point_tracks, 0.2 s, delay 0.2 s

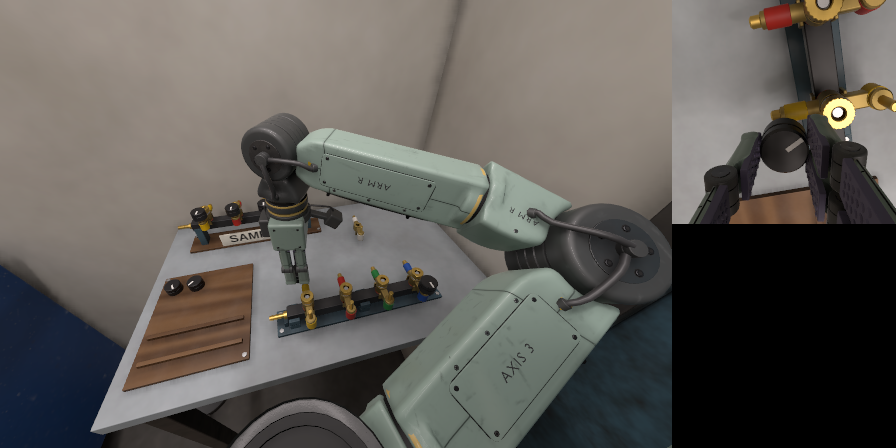R -76 87 448, -1 76 65, 4 65 -76, 31. Base. Camera 467, 0 -77 -64
0: (289.6, 220.6, 0.370)
1: (298.2, 256.9, 0.467)
2: (296.0, 277.4, 0.429)
base: (0.000, 0.000, 0.000)

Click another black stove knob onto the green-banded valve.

0: (350.5, 223.9, 0.348)
1: (350.1, 263.4, 0.441)
2: (345.9, 281.9, 0.408)
